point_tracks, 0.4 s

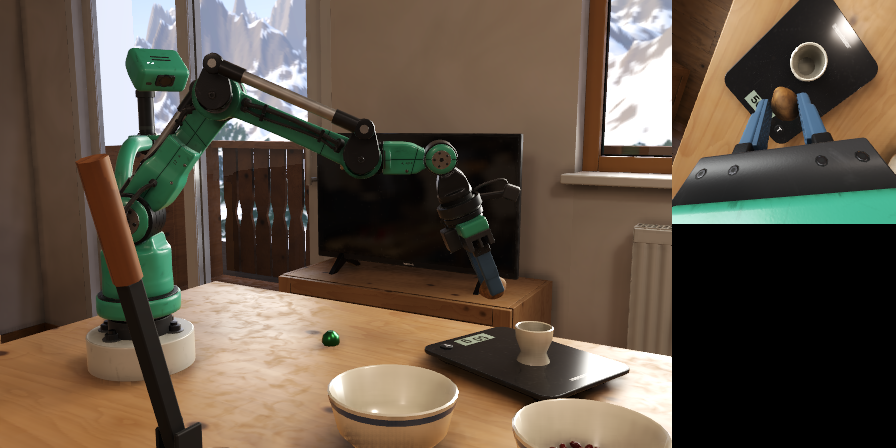R 204 76 902, 40 90 18, 9 16 -98, 27. Camera 333, -1 -99 -16
0: (456.1, 198.3, 0.881)
1: (483.6, 276.1, 0.926)
2: (494.7, 284.8, 0.879)

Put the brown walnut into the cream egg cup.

0: (494.4, 220.3, 0.856)
1: (525.3, 300.1, 0.893)
2: (534.4, 308.1, 0.856)
